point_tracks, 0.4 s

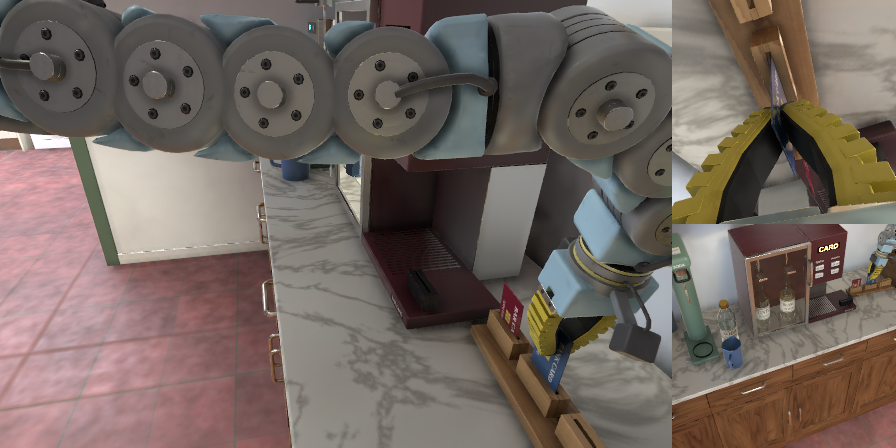R 251 140 473, -3 74 67, -100 3 -8, 0. Base. Camera 433, 0 -89 -46
0: (597.7, 274.9, 0.393)
1: (557.8, 342.0, 0.474)
2: (541.5, 342.9, 0.472)
base: (0.000, 0.000, 0.000)

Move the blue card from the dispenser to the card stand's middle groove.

0: (595.2, 282.8, 0.398)
1: (556.4, 347.9, 0.479)
2: (540.3, 348.8, 0.477)
